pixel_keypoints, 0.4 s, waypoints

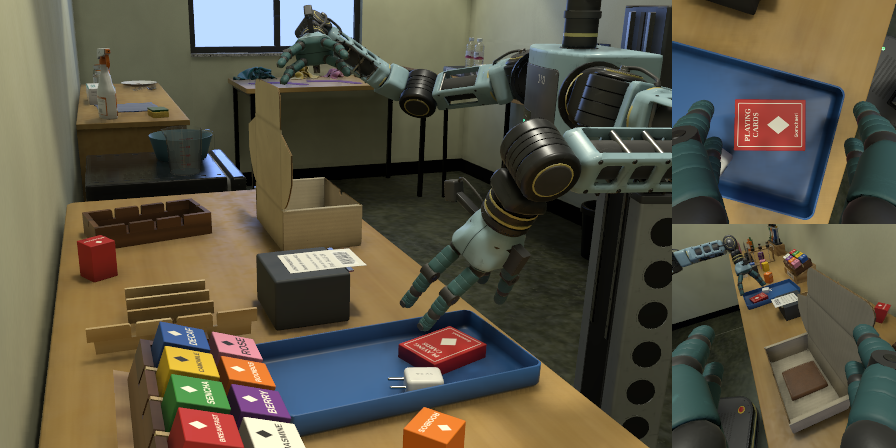R -45 -322 1434, 3 58 -81, -99 12 4, 112, tips 19 -66 131, 19 66 131, -19 66 131, -19 -66 131. L 152 92 878, -29 72 63, 81 -17 57, 112, tips 19 66 131, 19 -66 131, -19 -66 132, -19 66 131. Base. Camera 1234, 1 -95 -30

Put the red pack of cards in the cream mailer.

R477233500509259500446272500 L652503483649590485573627483i500500500m500500500r500500500
